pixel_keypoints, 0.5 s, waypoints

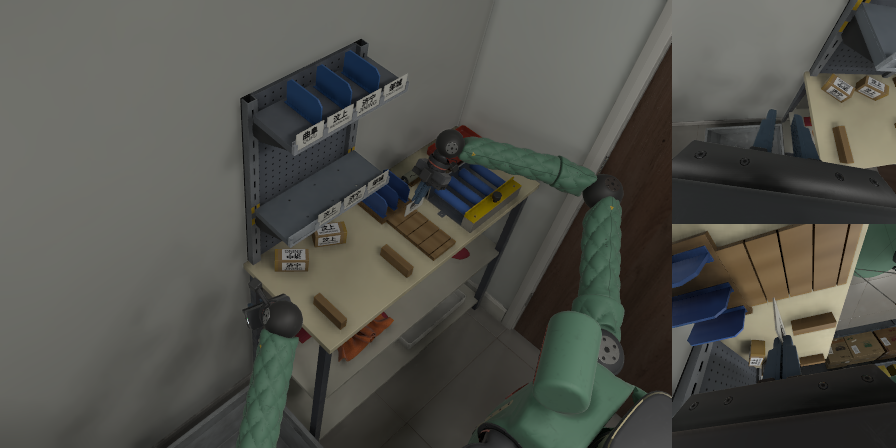R 256 -79 2061, -44 80 42, 68 60 -43, 1. L -200 207 1650, -39 -4 92, 88 -32 36, 22. Base. Camera 1656, 8 -64 -76

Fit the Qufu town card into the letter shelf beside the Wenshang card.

R577425408556475409558478411 L434631500428615500412624501 B500500500
